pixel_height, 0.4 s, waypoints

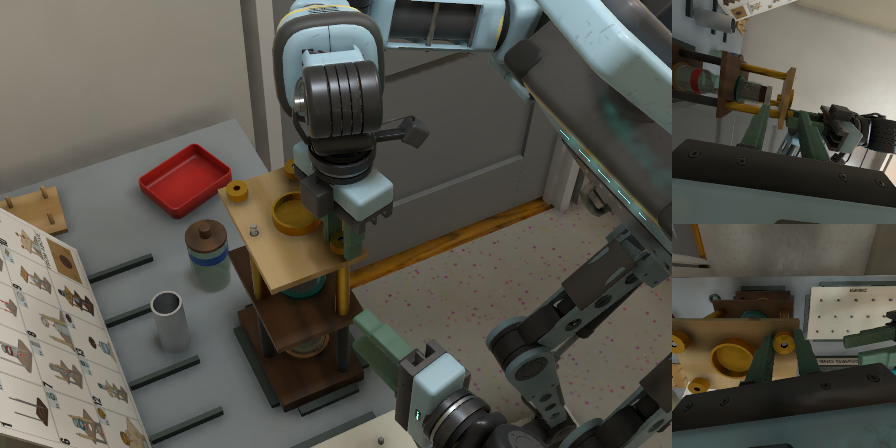R 1 772 649, 0 100 0, 63 0 -78, 26. L 26 801 538, -64 0 77, 0 -100 1, 36. Camera 1066, -1 75 66, 100 1 0

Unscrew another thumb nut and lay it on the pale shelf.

R340237293500602500515 L366334265
